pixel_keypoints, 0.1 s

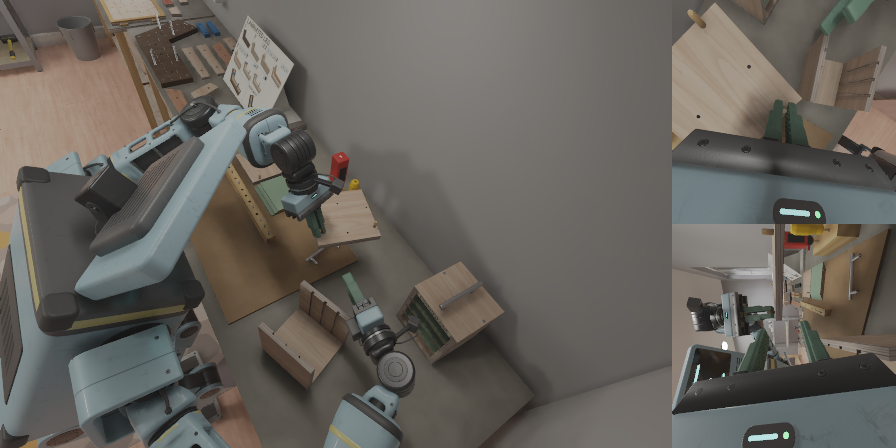R 31 136 765, -39 -68 62, 15 61 77, 45. L -41 16 821, 22 78 59, -64 57 -52, 6. Base. Camera 944, 11 -60 -79

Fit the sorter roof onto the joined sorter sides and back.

R534668498513582495515603496 L467448492478515495483509491
